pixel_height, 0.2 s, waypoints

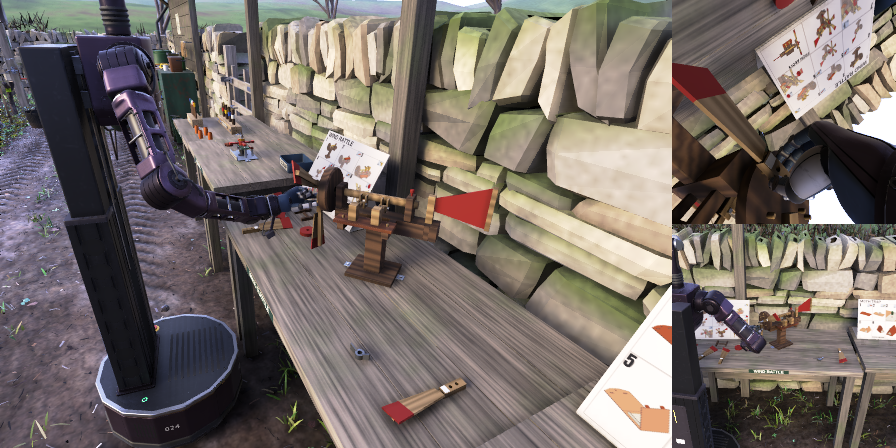R -41 430 1011, 90 -21 -38, 39 0 92, 12, tips 11 25 104, 19 50 105, 4 50 105, -9 36 47, -19 35 43. Base. Camera 617, 1 44 90, 100 -3 0

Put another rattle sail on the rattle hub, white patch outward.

R319202186500499500488t502524490i498486494m500487494r500500500l500500500 B500500500
